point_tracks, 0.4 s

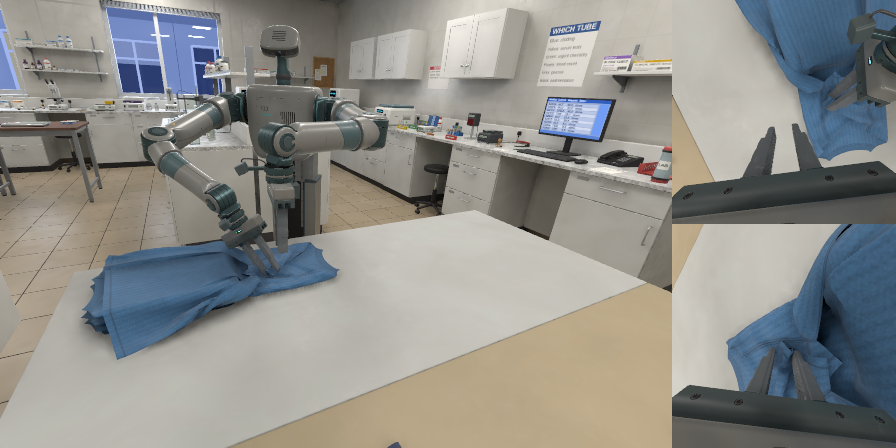R -204 139 1013, 51 83 24, -85 44 28, 31. L -138 51 825, -4 92 39, -30 -38 88, 30. Base. Camera 555, 4 -92 -38
0: (247.2, 236.2, 0.984)
1: (276.0, 264.3, 1.006)
2: (262.9, 271.0, 1.020)
10: (279.2, 198.1, 0.779)
11: (279.2, 239.0, 0.847)
12: (282.2, 247.6, 0.803)
base: (0.000, 0.000, 0.000)

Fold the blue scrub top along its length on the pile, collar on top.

0: (249.4, 234.8, 0.982)
1: (276.5, 264.4, 1.006)
2: (262.7, 270.2, 1.020)
10: (279.1, 198.1, 0.779)
11: (279.1, 239.0, 0.847)
12: (282.1, 247.6, 0.803)
